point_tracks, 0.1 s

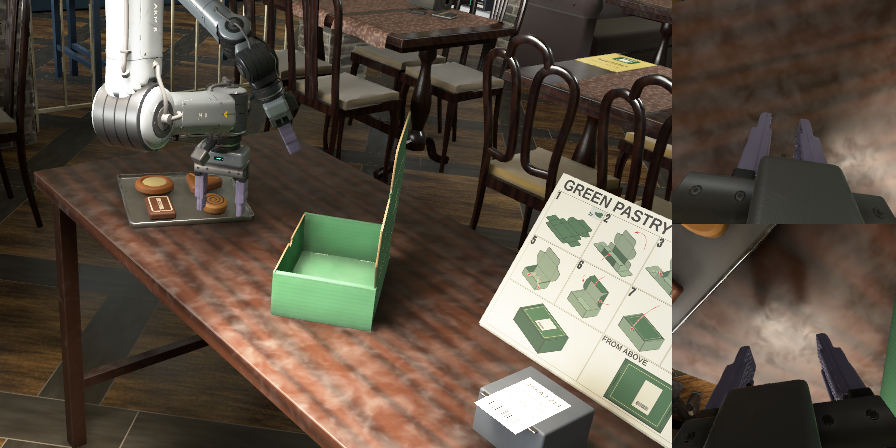R -224 -36 1619, -9 90 43, 98 15 -12, 68. L -98 -180 1875, 36 80 48, 22 43 -87, 28. Base. Camera 1545, 9 -90 -43
0: (221.8, 146.8, 1.568)
1: (198.3, 201.2, 1.624)
2: (241.8, 208.0, 1.614)
10: (270.7, 96.9, 1.816)
11: (293.4, 147.1, 1.854)
12: (289.8, 139.6, 1.896)
base: (0.000, 0.000, 0.000)

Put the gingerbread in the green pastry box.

0: (221.3, 146.8, 1.568)
1: (197.8, 201.2, 1.624)
2: (241.2, 208.0, 1.614)
10: (270.2, 97.0, 1.816)
11: (293.0, 147.2, 1.854)
12: (289.3, 139.7, 1.896)
base: (-0.016, 0.016, 0.121)
